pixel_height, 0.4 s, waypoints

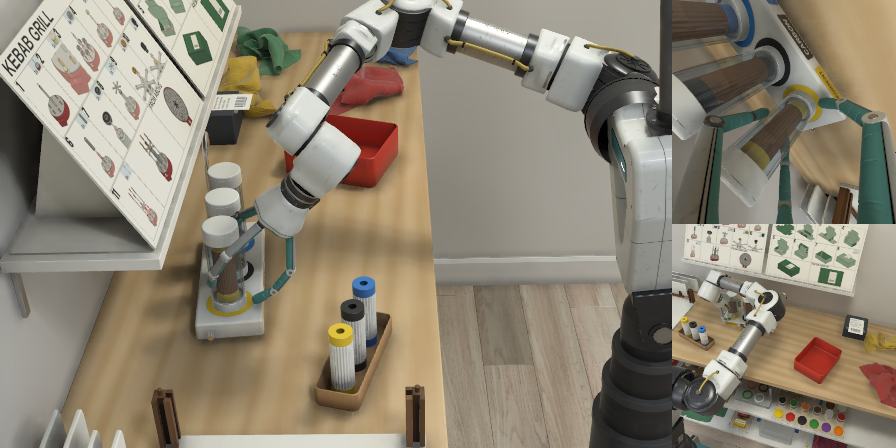R -228 950 1323, -63 77 8, 28 32 -91, 72, tips 0 -32 203, 56 33 200, -24 16 201. Base. Camera 1042, -3 54 84, 100 5 0

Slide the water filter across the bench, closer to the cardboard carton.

R251274093500482500484t500512498i500500500m511490496 B500500500
